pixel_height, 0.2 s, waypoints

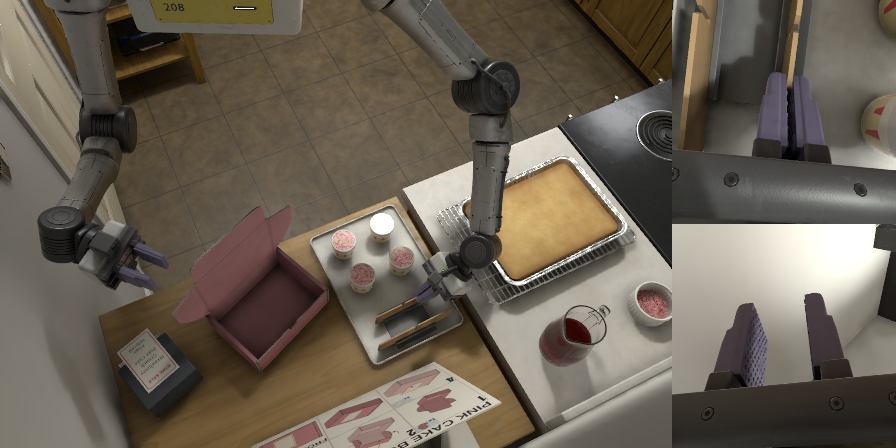R -299 853 378, 92 0 -38, 38 0 92, 30. L 188 1200 470, -63 71 -32, -45 0 89, 2. Base. Camera 1242, 0 88 48, 100 0 0

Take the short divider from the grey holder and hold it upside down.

R152270388501500499500 L421288088500500500498 B500500500
